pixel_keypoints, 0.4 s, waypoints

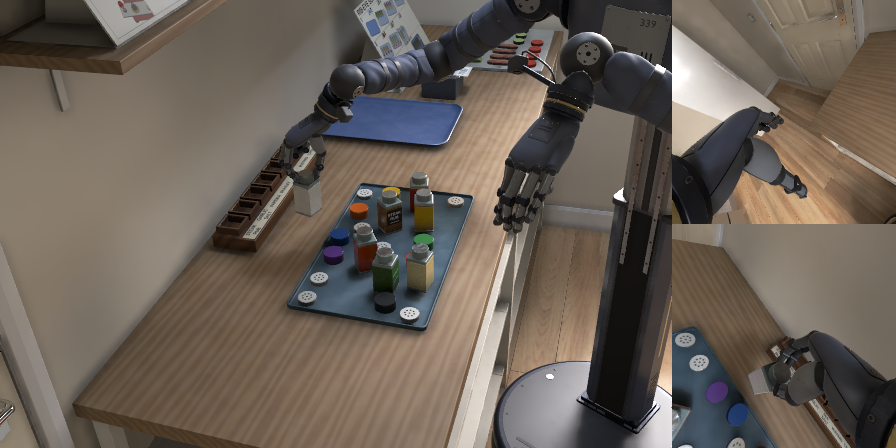R -66 -111 1690, 7 84 54, -99 11 -5, 28, tips 15 26 124, 24 69 125, 6 69 125, -10 43 56, -22 42 51. L 281 -31 1149, 7 84 54, 71 -42 56, 96, tips 15 12 123, 21 -106 124, 4 -106 125, -13 -107 122, -28 -104 102. Base. Camera 1882, -7 -84 -54

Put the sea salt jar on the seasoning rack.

R451320547463393541450391549t502516496i499492498m500493498r500500500l500500500 L693358500 B500500500
